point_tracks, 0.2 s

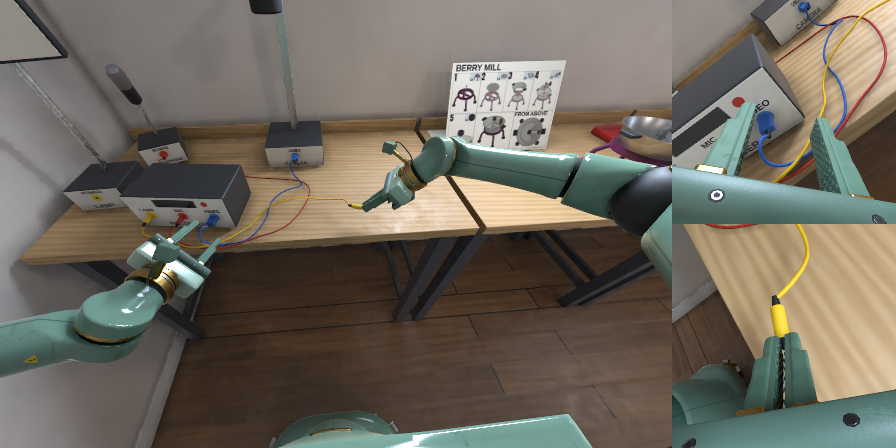R 83 -48 595, -66 43 61, 27 -62 74, 4. L -281 24 483, 11 -54 83, 65 67 35, 46. Base. Head -5 48. Camera 479, 0 -67 -74
0: (405.6, 179.4, 0.521)
1: (365.7, 207.3, 0.586)
2: (367.3, 202.2, 0.604)
10: (160.5, 275.8, 0.383)
11: (215.7, 244.2, 0.494)
12: (189.1, 223.9, 0.471)
base: (0.000, 0.000, 0.000)
head: (-0.091, 0.839)

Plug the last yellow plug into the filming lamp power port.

0: (400.1, 171.5, 0.523)
1: (360.8, 202.6, 0.577)
2: (361.1, 198.3, 0.593)
10: (182.9, 274.9, 0.386)
11: (235.5, 243.3, 0.495)
12: (212.3, 221.0, 0.469)
